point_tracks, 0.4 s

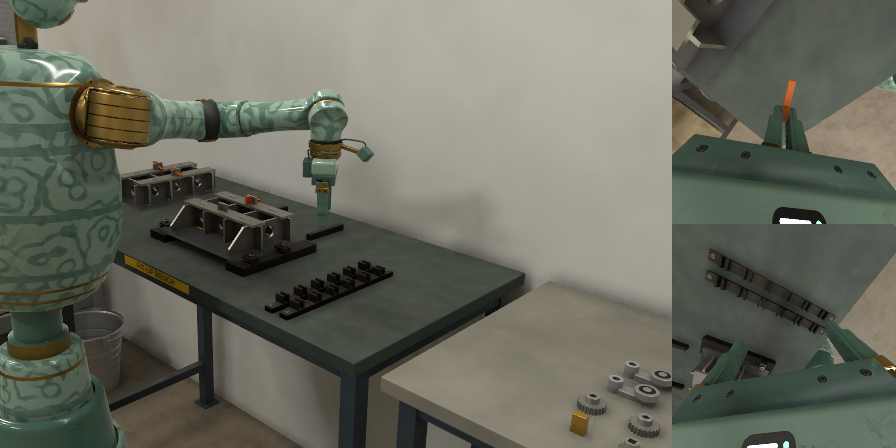R -25 -24 1514, -3 95 32, -6 32 -95, 110. L -721 -120 2055, -2 94 33, -13 33 -94, 7. Base. Camera 650, 3 -95 -32
0: (324.5, 155.2, 1.475)
1: (325.2, 202.2, 1.575)
2: (320.8, 221.2, 1.452)
10: (76.3, 139.2, 2.015)
11: (78.3, 182.1, 2.043)
12: (82.6, 179.5, 2.068)
base: (0.000, 0.000, 0.000)

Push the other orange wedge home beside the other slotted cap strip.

0: (324.7, 155.3, 1.475)
1: (325.4, 202.2, 1.575)
2: (321.0, 221.3, 1.453)
10: (87.8, 120.9, 1.959)
11: (90.1, 165.0, 1.988)
12: (92.5, 163.2, 2.007)
